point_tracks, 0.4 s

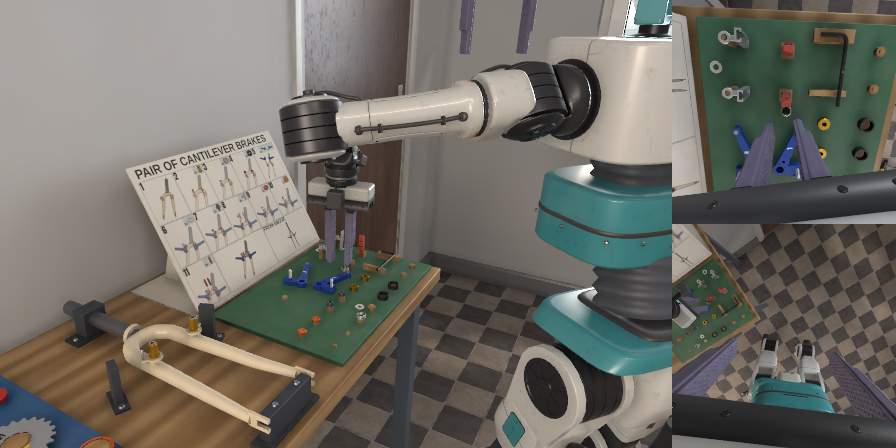R 325 -361 1033, -1 93 37, 94 -12 32, 128. L 8 70 1076, -2 93 37, 94 14 -30, 27. Base. Camera 513, 1 -93 -37
0: (501.4, -18.0, 0.989)
1: (462.5, 46.9, 1.009)
2: (523.0, 46.6, 1.057)
10: (339.9, 202.8, 1.032)
11: (349.1, 257.6, 1.069)
12: (328.3, 254.2, 1.083)
base: (0.000, 0.000, 0.000)

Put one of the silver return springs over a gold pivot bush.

0: (501.4, -18.0, 0.989)
1: (462.6, 46.8, 1.009)
2: (523.1, 46.6, 1.057)
10: (344.0, 206.5, 1.047)
11: (353.1, 260.5, 1.084)
12: (332.6, 257.0, 1.098)
